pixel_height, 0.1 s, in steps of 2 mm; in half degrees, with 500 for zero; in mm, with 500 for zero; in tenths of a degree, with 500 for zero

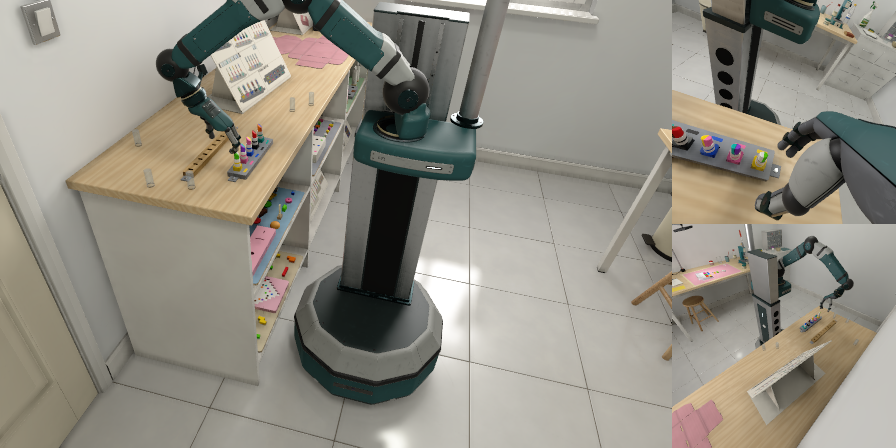R -275 616 1129, -5 94 34, 86 21 -47, 61, tips 15 9 124, 24 85 126, 6 85 125. Base. Camera 1526, 4 62 79, 100 -6 0

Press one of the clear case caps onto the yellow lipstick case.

R212142454515531517479t500512500i500488500m500488500 B500500500
